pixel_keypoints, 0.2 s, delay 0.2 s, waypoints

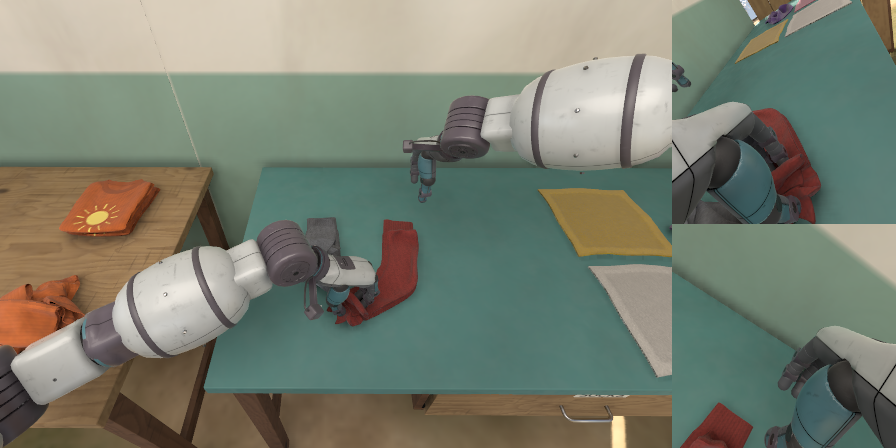R 207 -94 808, 0 70 72, 1 -72 70, 49, tips 21 23 153, 30 93 155, 5 93 154. L 35 174 720, 2 69 72, -88 34 -31, 32, tips 22 -31 153, 30 -84 155, 6 -84 154. Base. Head 0 46. Camera 1460, 0 -70 -72

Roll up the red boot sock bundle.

R592377500585457497580427504t500500500i500500500m500500500 L518570505509623507523613501t500493500i500509500m500508500 B500501500
